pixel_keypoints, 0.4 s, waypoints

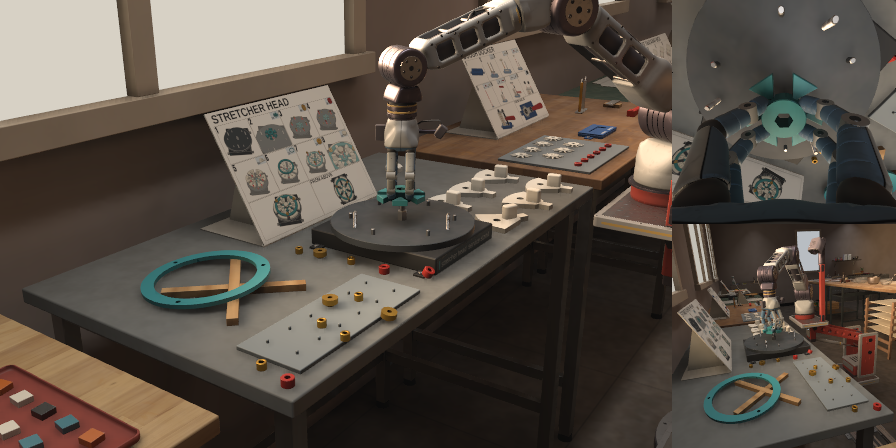R 134 -72 1572, 2 94 33, -12 33 -93, 32, tips 19 -24 146, 18 24 146, -18 24 146, -18 -24 146. Base. Camera 584, -2 -94 -34

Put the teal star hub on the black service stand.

R565365501565446497564454506t499515495i501479492m501479492r501522492
